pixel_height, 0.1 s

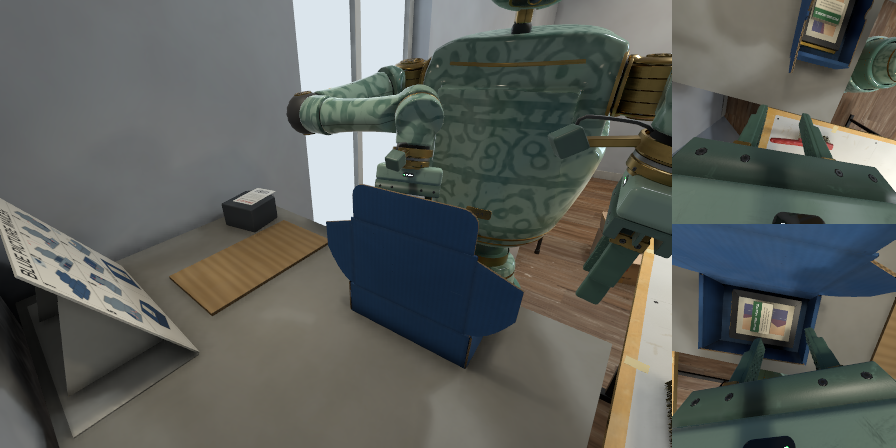R 105 309 532, -14 96 -23, -95 -6 29, 58. L 268 234 286, -13 99 11, 64 -1 77, 45. Base. Camera 474, -3 48 88, 100 5 0

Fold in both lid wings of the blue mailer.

R390220181505483499496 L594275240 B500500500
